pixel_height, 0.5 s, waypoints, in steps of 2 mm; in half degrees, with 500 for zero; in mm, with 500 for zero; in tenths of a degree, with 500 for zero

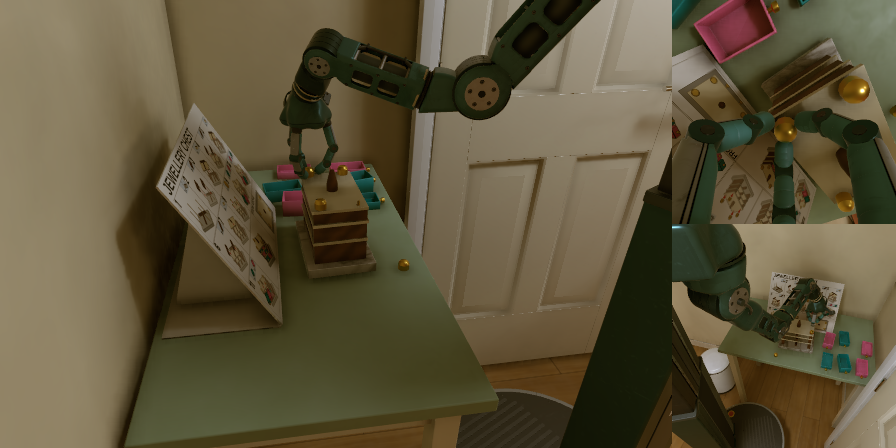R -60 378 902, 1 100 0, 60 -1 -80, 23, tips 0 -19 152, 17 10 151, -18 10 152. Base. Camera 1331, 0 49 87, 100 1 0

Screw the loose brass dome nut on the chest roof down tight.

R308168476500455501494t500500501i495497502m501499499 B500500500
